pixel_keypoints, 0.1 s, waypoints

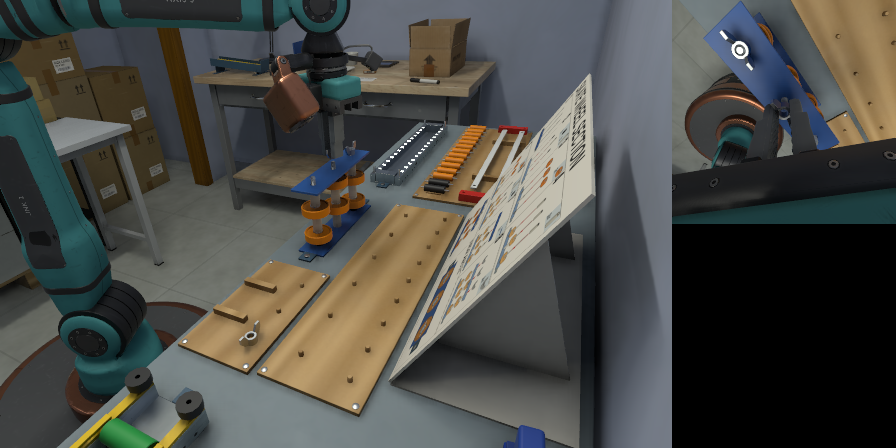R -6 -128 733, 7 87 49, 64 34 -69, 14. Camera 397, -6 -87 -49

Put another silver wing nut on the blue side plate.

R490281500491387498501391504
